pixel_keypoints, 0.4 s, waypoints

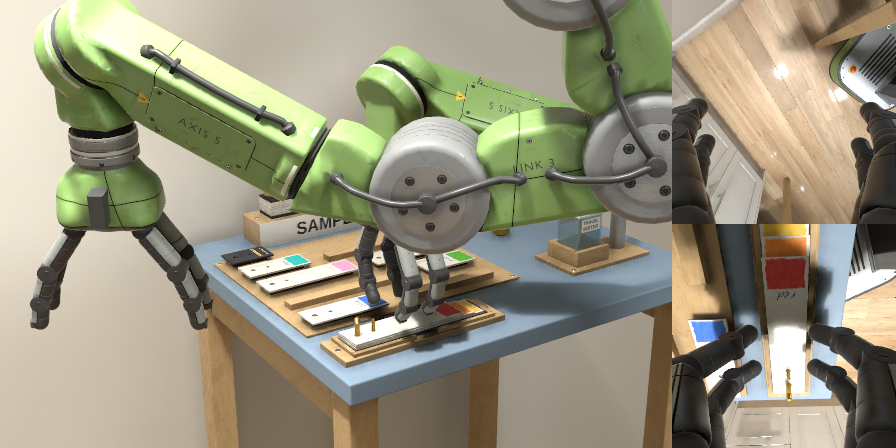R 76 89 1163, 3 94 34, 50 28 -82, 43, tips 18 -29 146, 18 29 146, -18 30 147, -18 -30 147. L -201 78 926, 1 91 41, 100 0 -2, 126, tips 18 74 147, 18 -74 147, -18 -74 147, -18 74 147. Base. Camera 1368, -3 -94 -34

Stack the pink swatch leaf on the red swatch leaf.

R491407590482528586507551587t500500500i500501500m500499500r500501500 L275447500364622500212621500 B500500500
